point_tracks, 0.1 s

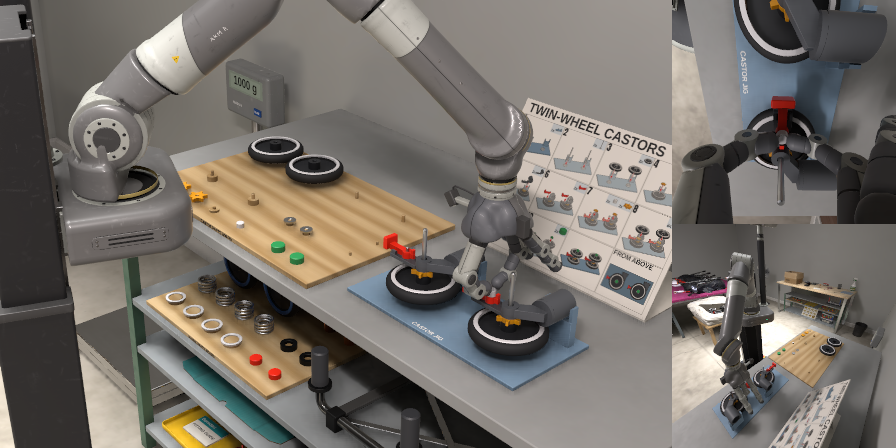R 256 107 1611, 3 89 45, 77 -31 56, 9, tips 0 -19 158, 30 123 159, 0 13 160, -30 123 158. Base. Camera 907, 0 -90 -44
0: (494.3, 222.9, 1.557)
1: (484.9, 290.9, 1.603)
2: (496.7, 284.9, 1.619)
3: (0.000, -0.019, 0.158)
4: (0.030, 0.123, 0.159)
5: (0.000, 0.013, 0.160)
6: (-0.030, 0.123, 0.158)
base: (0.000, 0.000, 0.000)

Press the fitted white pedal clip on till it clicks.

0: (494.8, 221.2, 1.554)
1: (487.2, 288.4, 1.603)
2: (495.5, 284.3, 1.615)
3: (0.000, -0.016, 0.157)
4: (0.030, 0.117, 0.164)
5: (0.000, 0.010, 0.159)
6: (-0.030, 0.117, 0.164)
